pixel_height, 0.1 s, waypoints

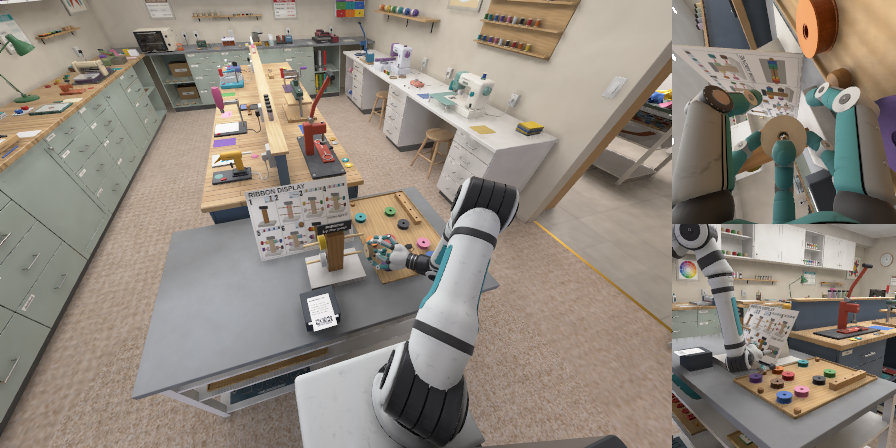R 144 755 599, -83 22 52, -43 33 -84, 56, tips 0 -53 147, 50 -17 147, 20 28 148, 13 -17 94, -34 -10 148. Base. Camera 844, 0 71 70, 100 0 0

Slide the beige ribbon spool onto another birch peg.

R366249089501501495485t500500500i500500500m495496498r500500500l506503498 B500500500
